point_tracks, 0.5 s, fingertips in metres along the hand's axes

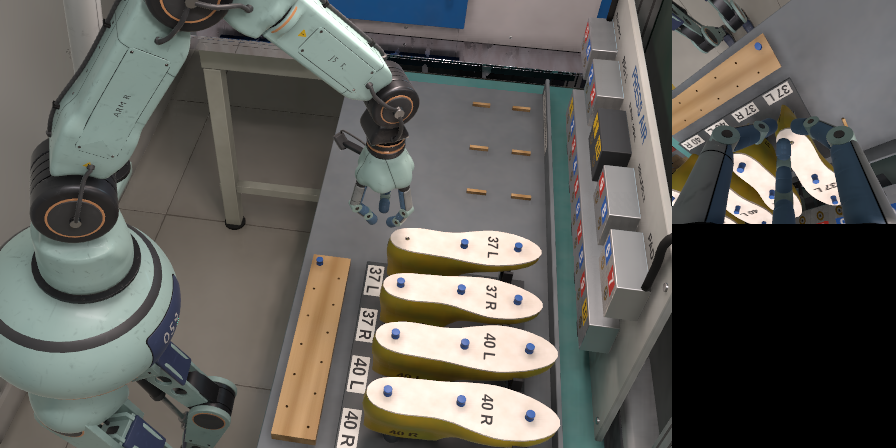R 78 -17 1302, 1 68 74, 94 -27 23, 19, tips 0 -17 146, 15 9 146, -16 9 147. Base. Camera 1137, 0 -68 -74
0: (384.0, 160.4, 1.214)
1: (370.8, 216.1, 1.298)
2: (392.3, 210.0, 1.307)
3 thumb: (0.000, -0.017, 0.146)
4 index: (0.015, 0.009, 0.146)
5 middle: (-0.016, 0.009, 0.147)
base: (0.000, 0.000, 0.000)

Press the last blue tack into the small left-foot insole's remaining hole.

0: (327.3, 178.3, 1.274)
1: (317.7, 230.4, 1.357)
2: (338.5, 224.6, 1.367)
4 index: (0.014, 0.008, 0.146)
